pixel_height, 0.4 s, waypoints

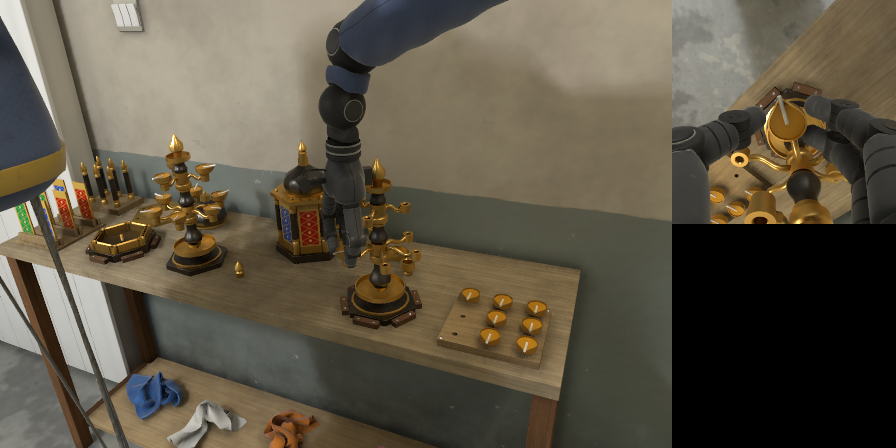R -10 485 888, -3 100 0, -29 -1 96, 34, tips 0 -28 177, 15 28 178, -15 29 178. Camera 643, -3 44 90, 100 6 0

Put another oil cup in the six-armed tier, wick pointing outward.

R344240175500500500503t500499500i500501500m500500500
